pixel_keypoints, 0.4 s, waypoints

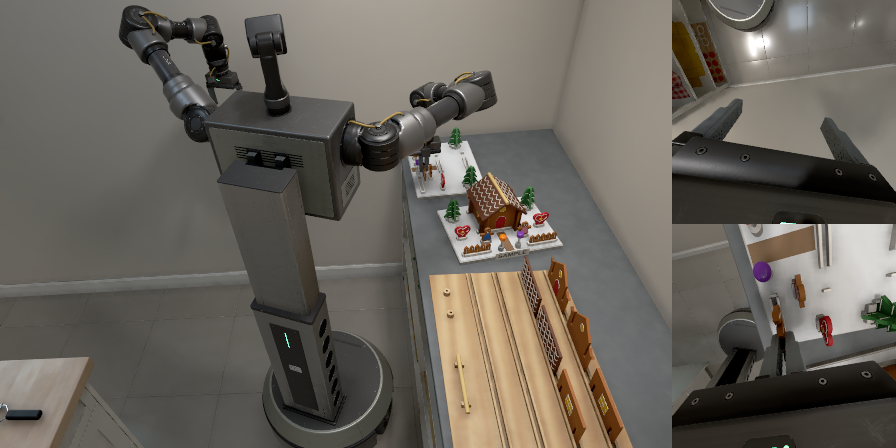R 322 -206 1792, 10 74 67, 99 -9 -5, 6. L -401 -451 1826, 10 73 67, -93 -18 33, 110. Base. Camera 1189, -10 -73 -67

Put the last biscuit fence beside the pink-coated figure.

R585386515581427515586426515 L384274500 B500500500
